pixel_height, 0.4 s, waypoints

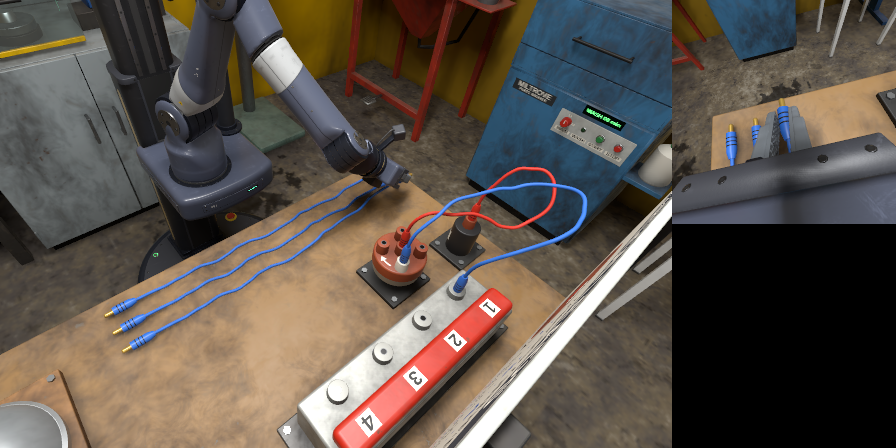R 199 595 695, 66 62 43, 61 -11 -78, 14. Base. Camera 661, 5 74 67, 100 -7 0

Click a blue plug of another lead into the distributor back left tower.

R408167124445508504486 B500500500
